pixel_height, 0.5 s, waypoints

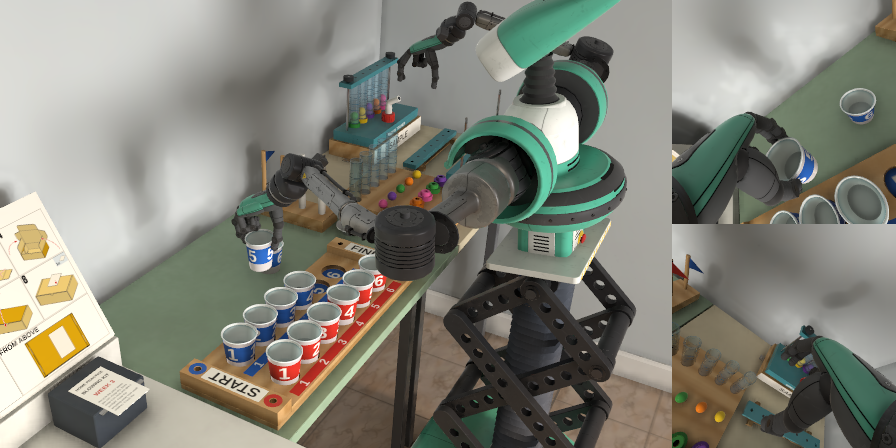R 238 690 2056, -5 100 3, -87 -6 49, 82, tips 15 -1 124, 24 95 125, 6 95 126, -10 41 66, -22 39 60. L -139 817 1395, -2 100 0, 87 2 -49, 50, tips 15 -15 124, 23 -80 126, 6 -80 126, -10 -42 57, -22 -42 51. Base. Camera 998, 1 49 87, 100 -2 0

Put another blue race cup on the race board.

R417079308500500500501t500500500i500500501m500500500r500500500l500500500 L306230169500501499484t500490499i500505500m500506499r500500500l500500499 B500500500
